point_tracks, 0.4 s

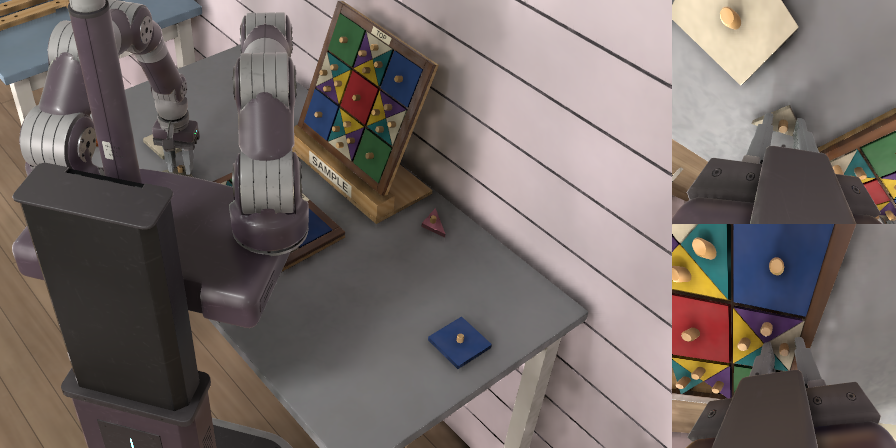R -127 50 1899, -1 72 69, 87 36 -35, 32. L -365 -136 2101, -1 72 69, 98 13 -13, 32. Base. Camera 1389, 1 -72 -69
0: (273.3, 204.8, 1.816)
1: (265.0, 241.9, 1.908)
2: (285.5, 250.8, 1.890)
10: (173.7, 124.0, 2.018)
11: (190.2, 166.3, 2.098)
12: (169.1, 163.6, 2.104)
base: (0.000, 0.000, 0.000)

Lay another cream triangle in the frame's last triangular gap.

0: (273.0, 199.5, 1.805)
1: (264.7, 237.1, 1.898)
2: (285.3, 245.9, 1.880)
10: (173.6, 123.9, 2.018)
11: (190.2, 166.2, 2.098)
12: (169.1, 163.5, 2.104)
